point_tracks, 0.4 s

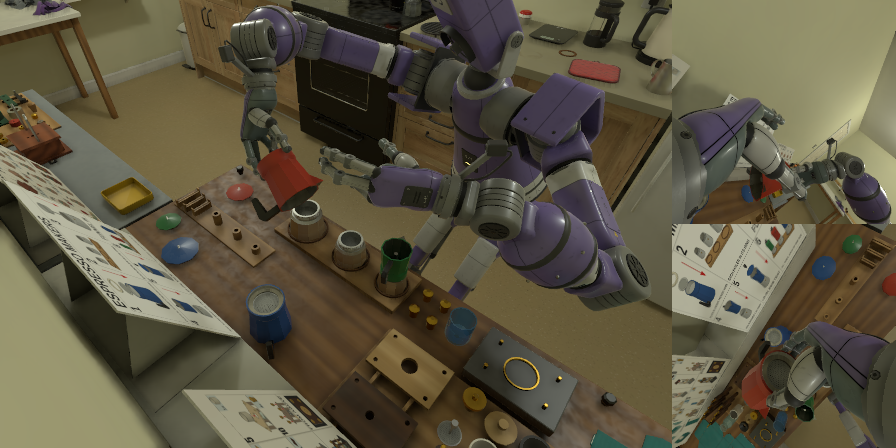R -116 -121 766, 53 83 -20, -55 51 66, 67, tips 15 6 125, 24 88 125, 6 88 125, -10 43 56. L 33 -112 620, -59 -56 58, 80 -28 54, 96, tips 15 11 123, 24 -105 124, 6 -105 125, -10 -41 66. Base. Camera 832, 0 -72 -70
0: (243.7, 110.5, 0.791)
1: (284.7, 144.5, 0.738)
2: (264.2, 172.7, 0.795)
3: (0.015, 0.006, 0.125)
4: (0.024, 0.088, 0.125)
5: (0.006, 0.088, 0.125)
6: (-0.010, 0.043, 0.056)
10: (411.1, 190.3, 0.550)
11: (384.0, 143.7, 0.651)
12: (326.0, 157.3, 0.589)
13: (0.015, 0.011, 0.123)
14: (0.024, -0.105, 0.124)
15: (0.006, -0.105, 0.125)
16: (-0.010, -0.041, 0.066)
base: (0.000, 0.000, 0.000)

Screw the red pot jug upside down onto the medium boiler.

0: (259.2, 92.8, 0.782)
1: (290.6, 110.6, 0.697)
2: (294.2, 141.6, 0.756)
3: (0.019, 0.053, 0.113)
4: (0.022, 0.063, 0.122)
5: (0.005, 0.064, 0.120)
6: (-0.010, 0.042, 0.056)
10: (411.3, 190.1, 0.550)
11: (384.2, 143.6, 0.651)
12: (326.3, 156.7, 0.588)
14: (0.024, -0.105, 0.125)
16: (-0.010, -0.041, 0.065)
